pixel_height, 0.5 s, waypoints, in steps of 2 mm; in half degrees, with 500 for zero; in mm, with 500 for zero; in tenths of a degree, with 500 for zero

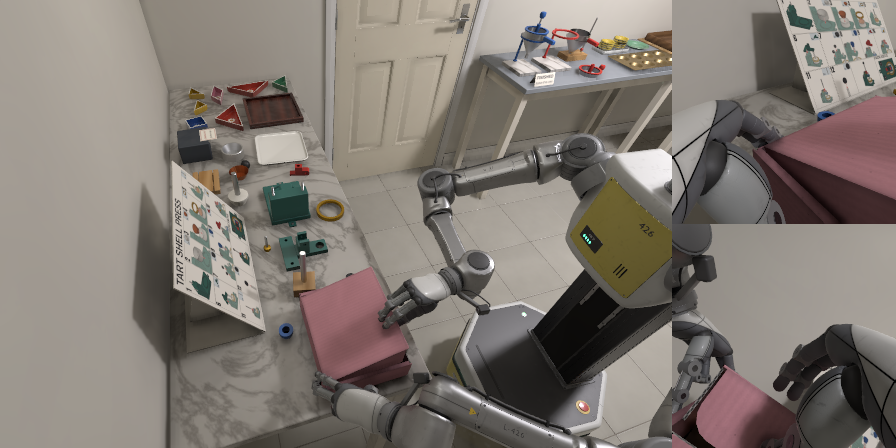R 151 758 418, -67 68 -30, -62 -74 -28, 46, tips 13 19 134, 26 81 135, 7 82 135, -11 43 71. L 47 833 307, -11 81 58, 98 17 -5, 104, tips 9 10 133, 25 -115 134, 7 -113 136, -11 -44 71. Base. Camera 1680, 2 73 69, 100 -3 0

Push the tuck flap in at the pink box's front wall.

R389324454508500482498t500501500i500501500m500500500r500500499 L346383423500500499500t500499500i501510503m500501500r500500500 B500500500
